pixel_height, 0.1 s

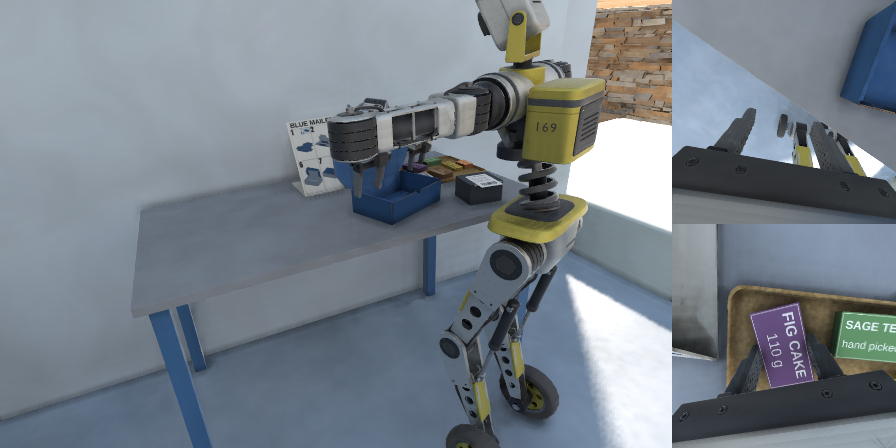R 296 551 1712, -14 97 17, 76 0 65, 55. L 55 392 1055, -12 99 13, 73 0 69, 70. Base. Camera 575, -3 42 91, 100 8 0

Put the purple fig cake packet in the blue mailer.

R415155067499501500485 L367187183 B500500500
